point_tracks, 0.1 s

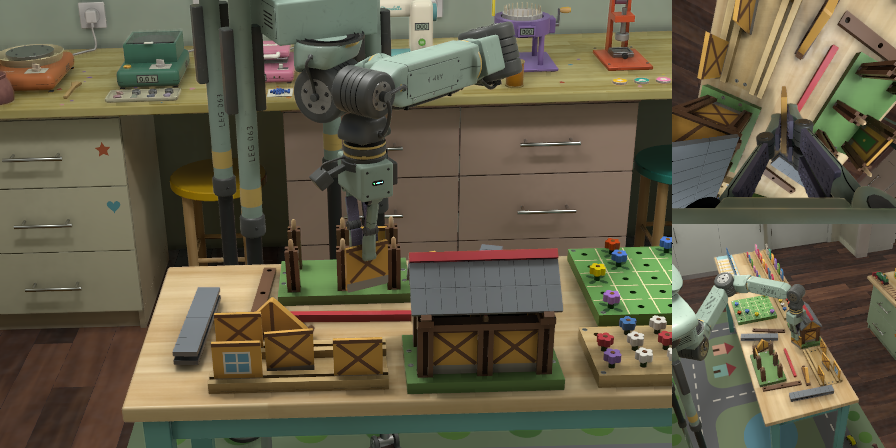R 46 36 1569, 3 91 40, -42 -36 83, 5. Base. Camera 831, -3 -91 -41
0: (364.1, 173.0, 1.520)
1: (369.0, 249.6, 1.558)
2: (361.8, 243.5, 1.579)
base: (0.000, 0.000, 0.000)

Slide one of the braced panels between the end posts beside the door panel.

0: (368.1, 159.6, 1.537)
1: (373.0, 234.6, 1.579)
2: (365.3, 230.3, 1.594)
